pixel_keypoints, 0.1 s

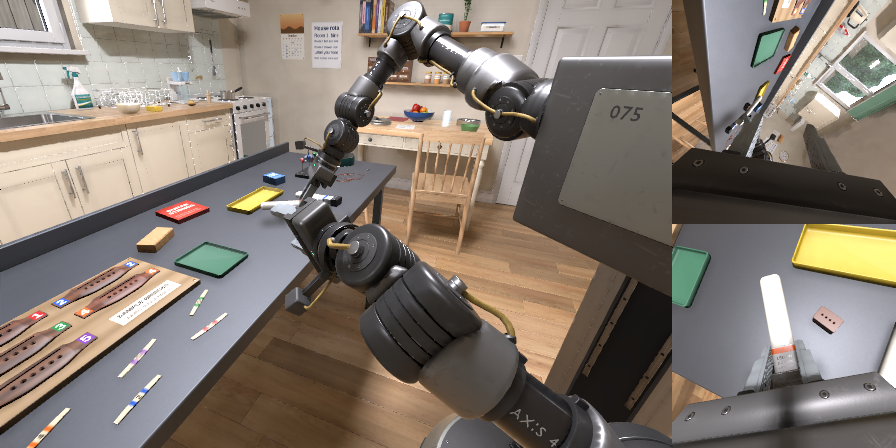R -95 -64 907, -53 81 26, -15 -39 91, 31. L -74 5 512, -59 -20 79, -41 -77 -49, 57. Camera 401, 2 -90 -44

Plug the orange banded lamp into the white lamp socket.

R489421520468475539468471507 L496531502
